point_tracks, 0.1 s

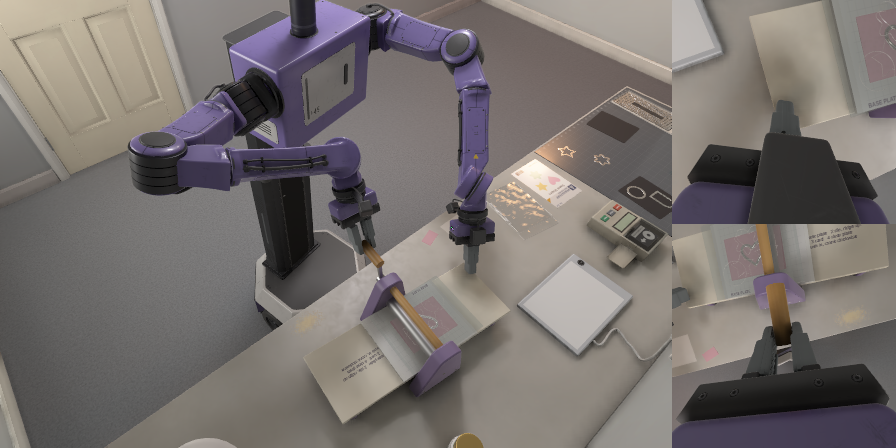R 63 46 960, 25 84 48, -85 43 -31, 22. L 333 107 1071, 7 94 33, -99 10 -8, 0. Camera 1832, 0 -63 -78
0: (350.5, 196.6, 0.903)
1: (371.0, 239.4, 0.967)
2: (355.4, 247.8, 0.954)
10: (471.1, 220.6, 1.032)
11: (465.5, 266.8, 1.070)
12: (473.3, 265.9, 1.072)

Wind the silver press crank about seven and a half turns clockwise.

0: (333.9, 221.8, 0.920)
1: (351.9, 263.8, 0.983)
2: (339.7, 270.2, 0.972)
10: (469.8, 227.4, 1.045)
11: (463.7, 272.0, 1.087)
12: (471.4, 271.2, 1.089)
